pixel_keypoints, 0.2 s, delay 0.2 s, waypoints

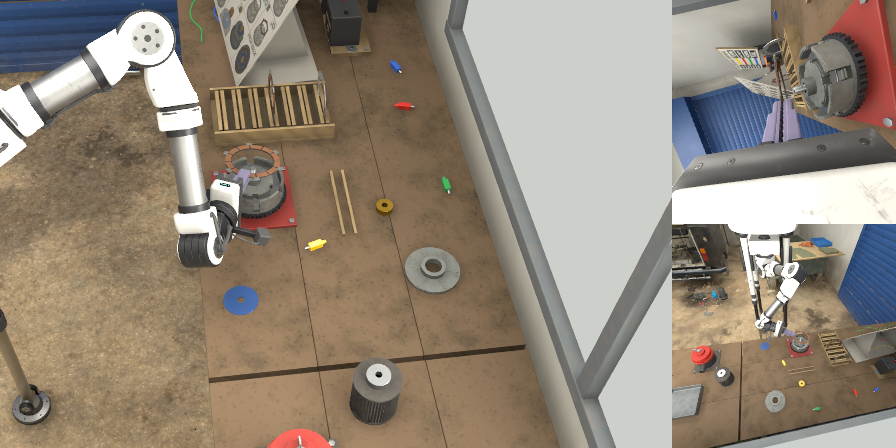R -176 -88 1796, 25 -58 77, -11 77 62, 2. Base. Camera 2274, 6 -63 -78

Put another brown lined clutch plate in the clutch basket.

R385490502407430503407440501 B500500500
